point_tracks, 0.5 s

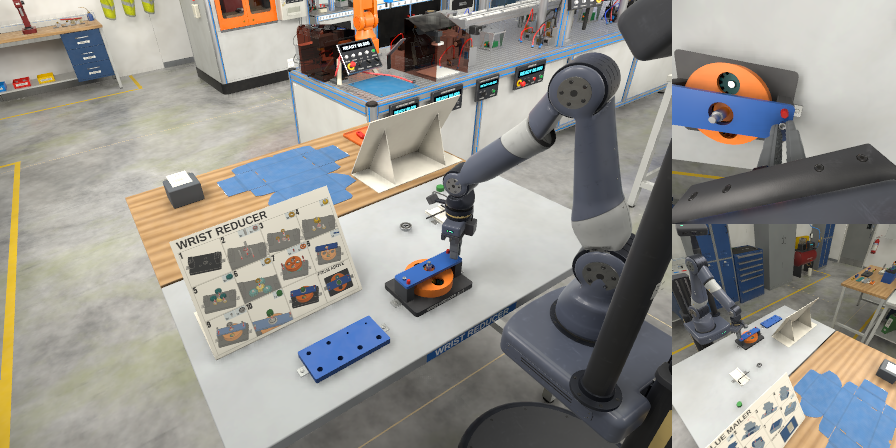R 321 77 1183, 9 82 56, 53 -51 68, 9. Base. Camera 834, -8 -83 -56
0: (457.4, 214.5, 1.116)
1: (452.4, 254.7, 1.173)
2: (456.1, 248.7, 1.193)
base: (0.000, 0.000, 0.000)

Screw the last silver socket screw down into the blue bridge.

0: (455.2, 215.6, 1.113)
1: (448.3, 253.0, 1.182)
2: (455.8, 252.7, 1.180)
